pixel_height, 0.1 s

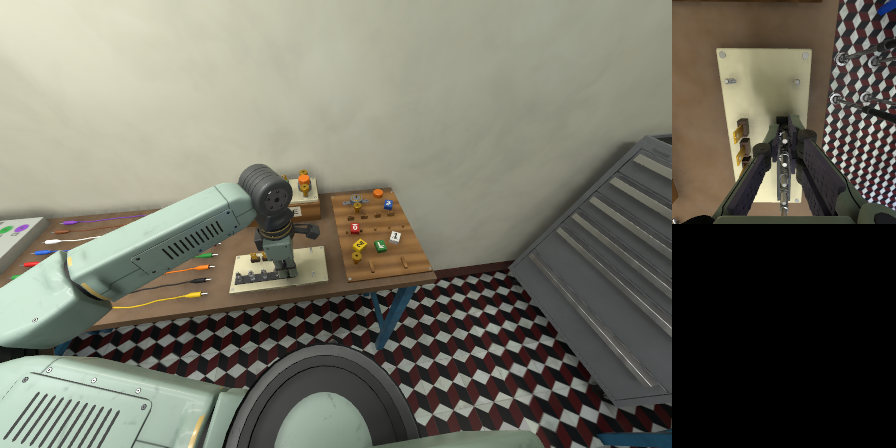R -120 482 301, 0 100 0, 15 0 -99, 10. Base. Head -7 47. Camera 516, 0 73 68, 100 0 0

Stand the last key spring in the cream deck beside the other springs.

R287267033500500500536 B500500500 E500499
